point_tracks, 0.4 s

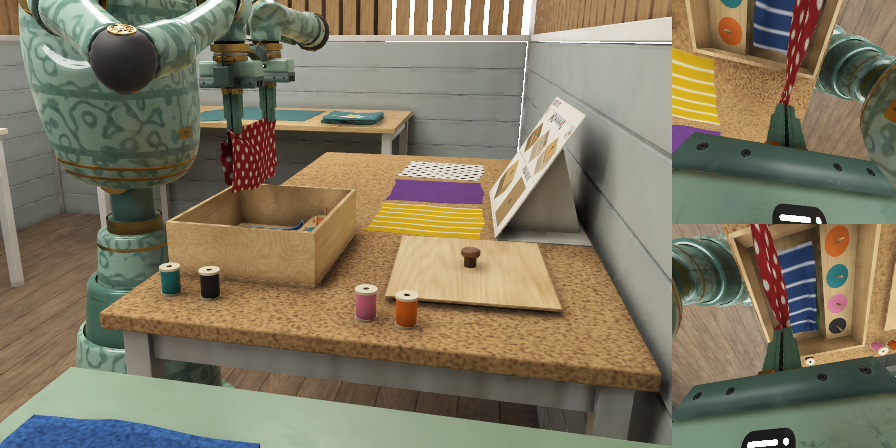R -193 -185 1156, 1 96 29, 97 6 -24, 2. L -147 -234 1321, 0 96 29, -97 -7 25, 2. Base. Camera 1202, 0 -96 -29
0: (229.5, 60.5, 1.121)
1: (228.2, 125.7, 1.158)
2: (238.9, 126.0, 1.153)
10: (265.4, 57.8, 1.286)
11: (262.8, 114.9, 1.324)
12: (272.2, 115.2, 1.318)
base: (0.000, 0.000, 0.000)

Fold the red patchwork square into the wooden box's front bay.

0: (213.5, 60.6, 1.079)
1: (212.6, 128.3, 1.116)
2: (223.5, 128.6, 1.111)
10: (251.9, 57.9, 1.244)
11: (249.9, 116.9, 1.281)
12: (258.9, 117.1, 1.276)
base: (0.000, 0.000, 0.001)
